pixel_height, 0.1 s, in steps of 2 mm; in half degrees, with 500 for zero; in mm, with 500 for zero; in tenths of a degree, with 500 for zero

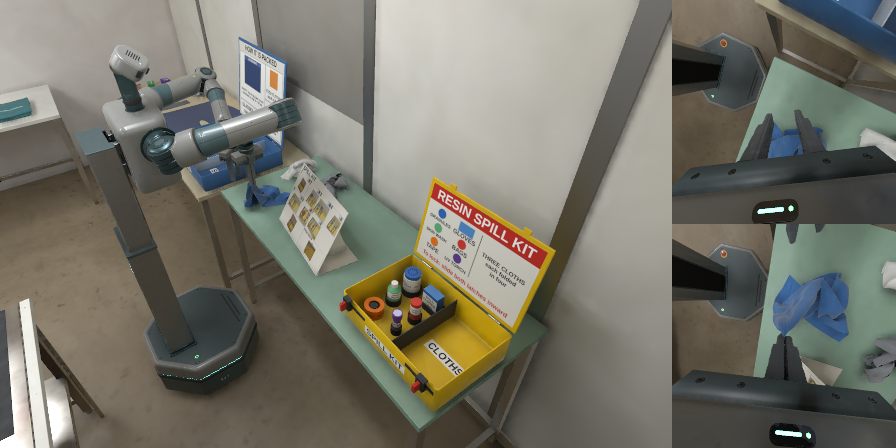R -416 1056 1626, 0 100 1, 79 0 61, 3. L -531 1121 1789, 0 100 -1, 41 1 91, 40. Base. Camera 2094, -2 63 78, 100 4 0

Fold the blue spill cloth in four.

R253182518504500504502 L236179482500488500517 B500500500
